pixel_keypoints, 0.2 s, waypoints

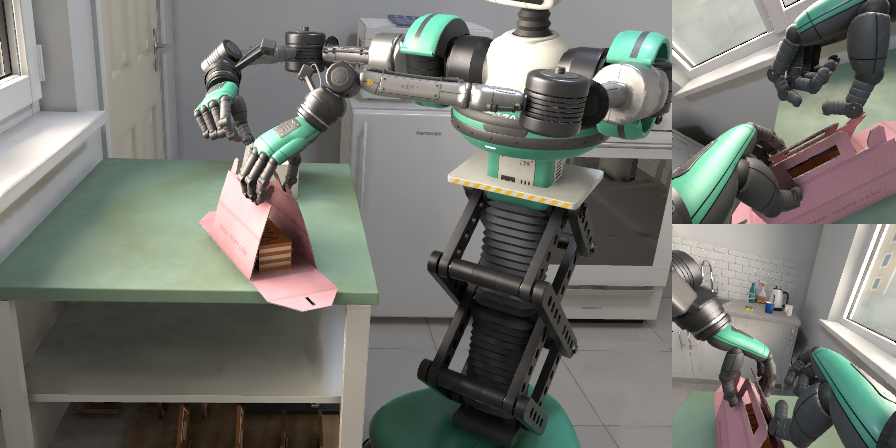R -160 -134 1212, 37 92 -9, -27 2 -96, 12, tips 17 28 106, 17 65 107, 7 43 74, -10 40 66, -21 39 60. L -112 -59 1189, -13 85 52, 89 -13 44, 46, tips 17 -17 124, 21 -78 125, 4 -79 125, -12 -79 122, -30 -82 109. Base. Camera 506, 4 -93 -36

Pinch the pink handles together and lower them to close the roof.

R388301494415395486410393495t501506497i501493497m500500498r500500498l501500498 L440350500450444499416450501t500499500i500500500m500501500r500500500l500500500 B500500500
